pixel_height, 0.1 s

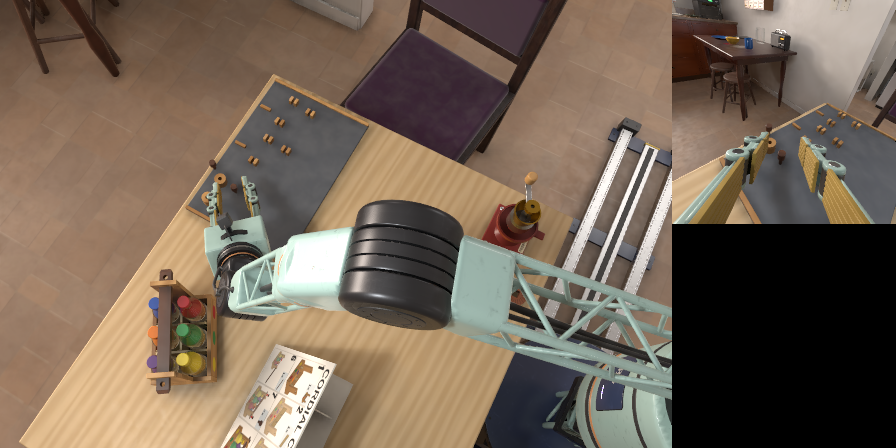R -239 1173 494, -21 52 83, 97 0 25, 52. Base. Camera 1276, 0 94 33, 100 0 0

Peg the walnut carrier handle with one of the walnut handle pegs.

R232190090501500499480 B500500500
